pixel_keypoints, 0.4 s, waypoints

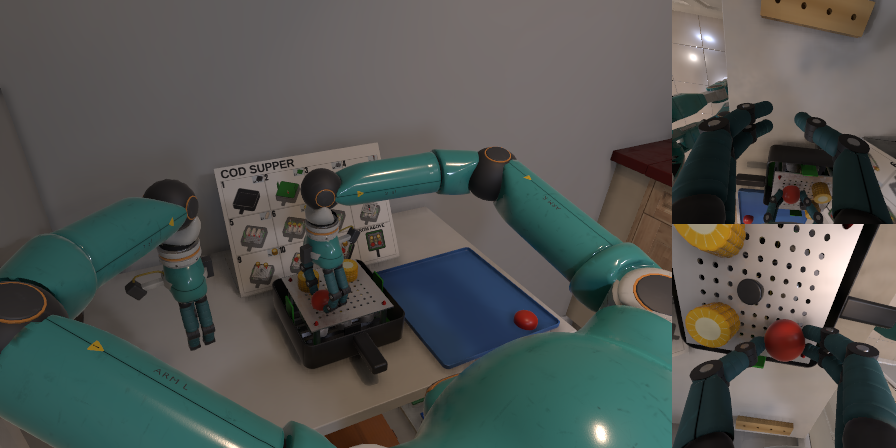R -26 142 921, -1 86 52, 63 40 -66, 38, tips 0 -28 145, 12 27 146, -12 28 146. L -228 175 768, 0 86 52, -48 -45 75, 24, tips 0 20 145, 12 -20 147, -12 -20 146. Base. Camera 712, 0 -86 -52

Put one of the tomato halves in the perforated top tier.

R486541511480608505493625515t500513496i500490497m500490497 L348570500357647498364669502t500500500i500500500m500501500
